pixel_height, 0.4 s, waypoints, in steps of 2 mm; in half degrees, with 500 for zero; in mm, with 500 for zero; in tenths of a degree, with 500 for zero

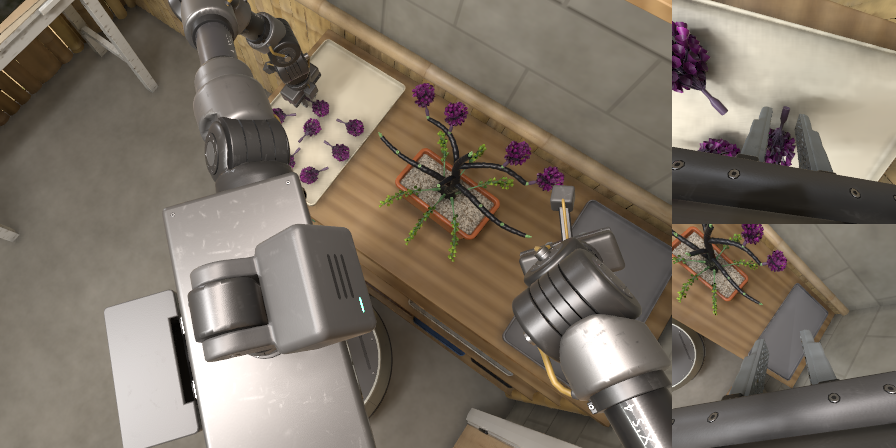R 309 690 166, 38 84 40, 86 -48 18, 36. L -126 1205 727, 11 98 14, 60 -18 78, 27. Base. Camera 1983, -4 96 28, 100 4 0

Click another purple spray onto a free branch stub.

R567245646 L308099384500500500500 B500500500
